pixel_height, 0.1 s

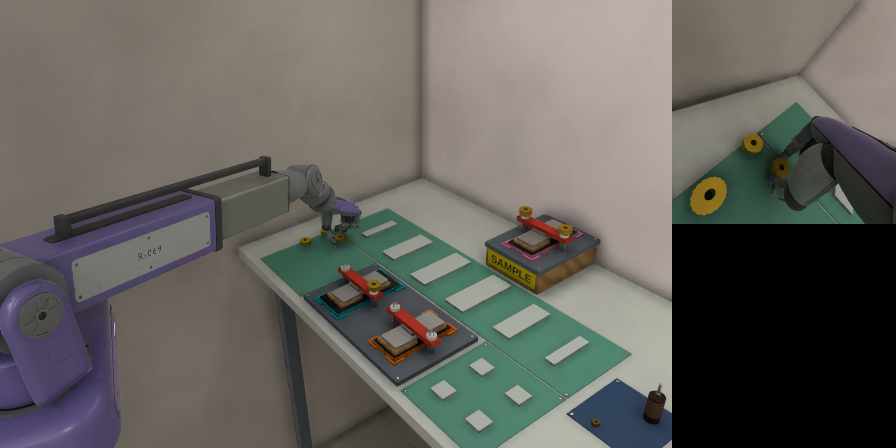R -42 752 1243, -1 100 0, 70 0 71, 6, tips 15 29 121, 16 65 122, 7 34 83, -8 30 75, -17 31 66. Base. Camera 766, -3 50 87, 100 7 0

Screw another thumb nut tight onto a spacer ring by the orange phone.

R339233025501496499494t501513497i502488498m500498496r500499497l501499496 B500500500
